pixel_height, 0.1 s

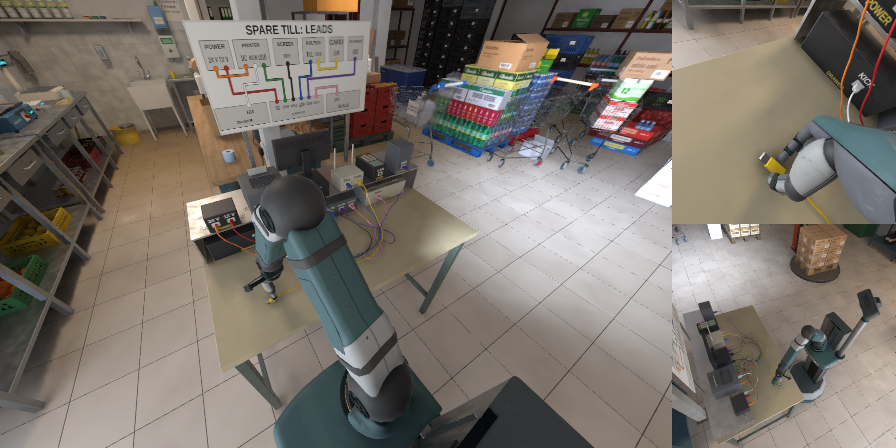R -230 745 431, 18 93 -31, -55 35 76, 10, tips 15 30 123, 15 66 125, 7 44 65. Base. Head -34 42. Camera 766, 0 67 74, 100 0 0

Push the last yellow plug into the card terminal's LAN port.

R272295021501500501501t500500500i500502500m500500501 B500500500
